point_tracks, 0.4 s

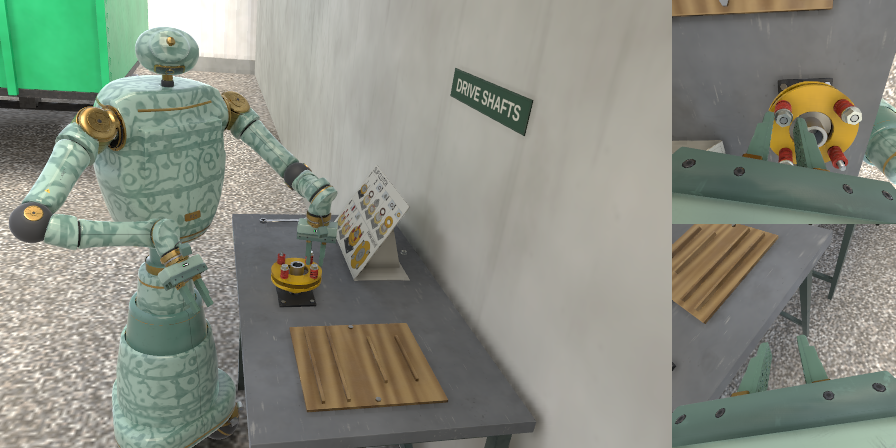R -338 204 1393, 51 86 -6, -57 29 -77, 33. L -62 107 1606, -10 91 41, -99 -11 2, 25. Base. Camera 890, 10 -91 -40
0: (177.5, 262.9, 1.400)
1: (208.8, 299.8, 1.414)
2: (193.0, 308.1, 1.373)
10: (317.2, 222.2, 1.557)
11: (306.0, 258.8, 1.607)
12: (321.5, 260.6, 1.606)
base: (0.000, 0.000, 0.000)

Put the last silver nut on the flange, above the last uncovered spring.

0: (177.4, 262.7, 1.400)
1: (208.7, 299.6, 1.414)
2: (192.9, 308.0, 1.373)
10: (320.9, 204.8, 1.590)
11: (309.7, 242.5, 1.631)
12: (325.0, 243.5, 1.635)
